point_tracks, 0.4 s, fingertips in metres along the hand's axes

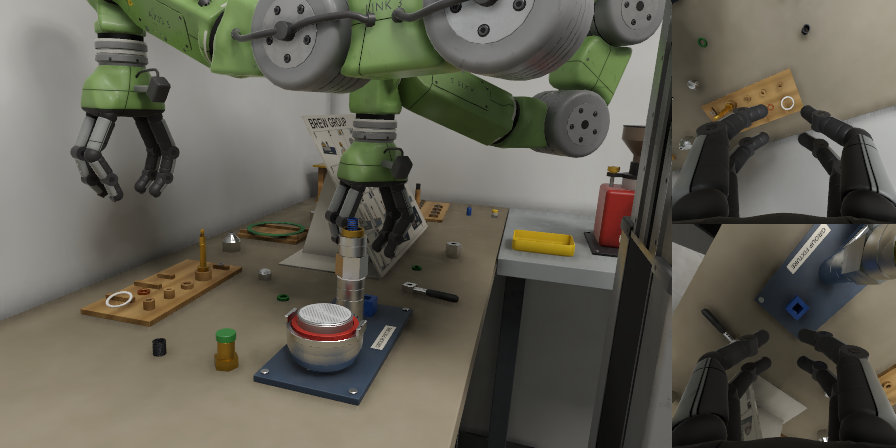R 46 32 744, -3 97 22, -91 6 -41, 31, tips 18 -23 146, 18 24 147, -18 24 147, -18 -24 147. L -268 -49 677, -4 97 23, -66 14 -74, 36, tips 18 26 147, 18 -26 147, -18 -26 147, -18 26 147. Base. Camera 287, 3 -97 -22
0: (372.0, 161.0, 0.718)
1: (383.4, 244.2, 0.755)
2: (351.5, 247.1, 0.734)
3 thumb: (0.018, -0.023, 0.146)
4 index: (0.018, 0.024, 0.147)
5 middle: (-0.018, 0.024, 0.147)
6 ring: (-0.018, -0.024, 0.147)
10: (122.8, 89.3, 0.650)
11: (106.6, 187.1, 0.657)
12: (147.8, 183.2, 0.698)
13 thumb: (0.018, 0.026, 0.147)
14 index: (0.018, -0.026, 0.147)
15 middle: (-0.018, -0.026, 0.147)
16 ring: (-0.018, 0.026, 0.147)
base: (0.000, 0.000, 0.000)

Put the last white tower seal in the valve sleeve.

0: (371.3, 161.1, 0.718)
1: (382.7, 244.3, 0.756)
2: (350.8, 247.1, 0.734)
3 thumb: (0.018, -0.024, 0.146)
5 middle: (-0.018, 0.023, 0.147)
10: (113.6, 92.3, 0.661)
11: (95.8, 186.6, 0.681)
12: (140.2, 183.8, 0.711)
